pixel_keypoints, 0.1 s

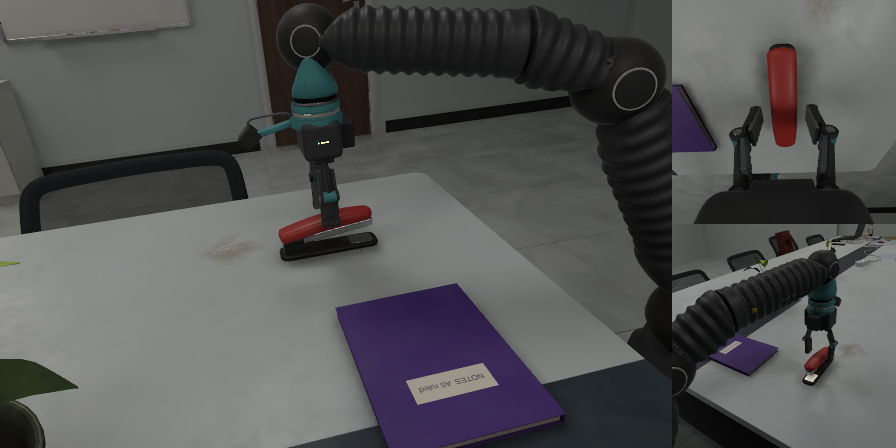R -15 -23 684, 8 89 45, -22 -42 88, 56. Camera 352, -8 -89 -45

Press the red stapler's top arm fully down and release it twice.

R495330491505461518500447467
